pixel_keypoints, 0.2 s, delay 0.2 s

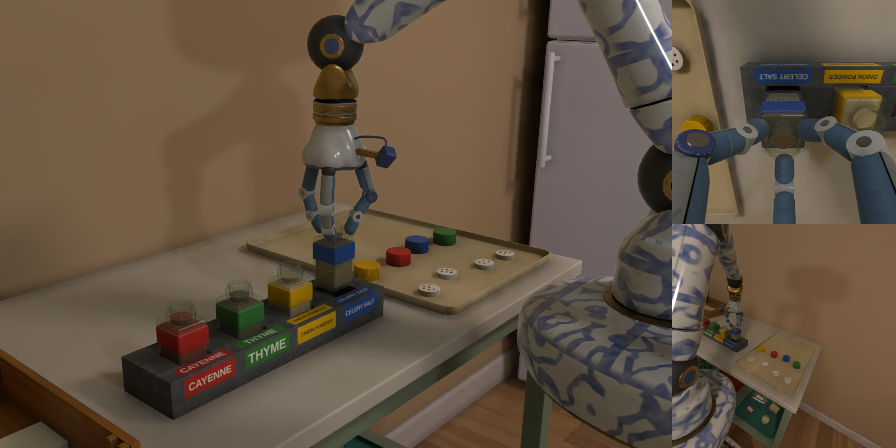R -3 4 1024, -1 95 31, -95 9 -31, 29, tips 0 -23 146, 19 10 146, -20 12 146. Base. Camera 444, 0 -96 -29

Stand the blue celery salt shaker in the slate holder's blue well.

R499390504509512502486516506t500508496i491493496m510493495 B500500500
